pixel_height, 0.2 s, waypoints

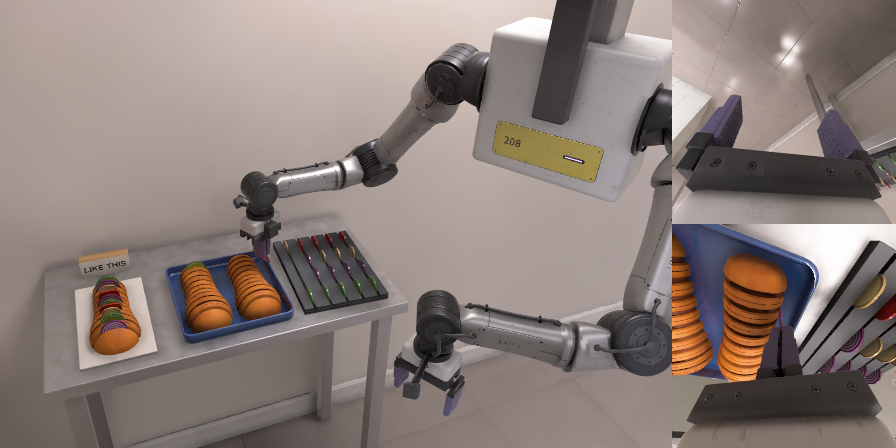R -162 838 1245, 0 100 0, 63 0 78, 2. L 195 811 755, 0 100 0, -79 0 62, 94. Camera 917, 2 52 85, 100 -4 0

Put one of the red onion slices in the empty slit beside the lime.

R240249088500462500502 L425390106500500500500
